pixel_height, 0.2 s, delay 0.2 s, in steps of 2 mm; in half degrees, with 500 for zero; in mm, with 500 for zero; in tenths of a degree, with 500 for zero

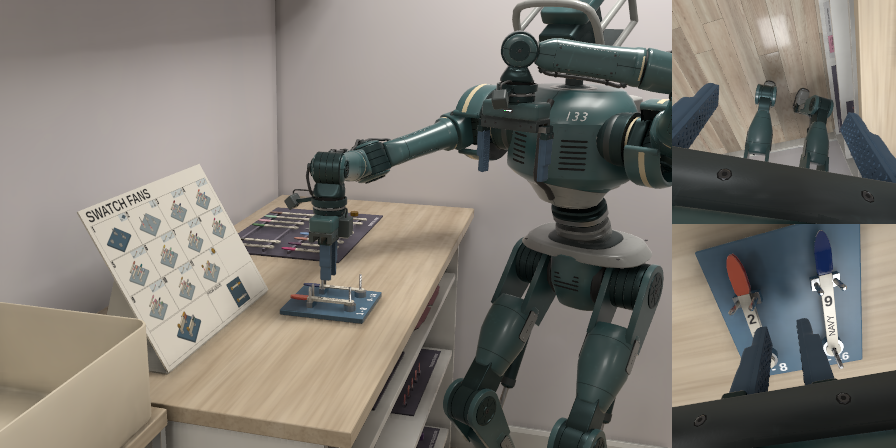R -14 523 1549, -1 100 -1, 29 1 96, 24. L 313 292 1432, 0 100 0, -72 0 70, 110. Base. Camera 1399, 0 26 96, 100 0 0

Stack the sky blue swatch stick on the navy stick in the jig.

R328256436500500499500 L511168553500500500500 B500500500
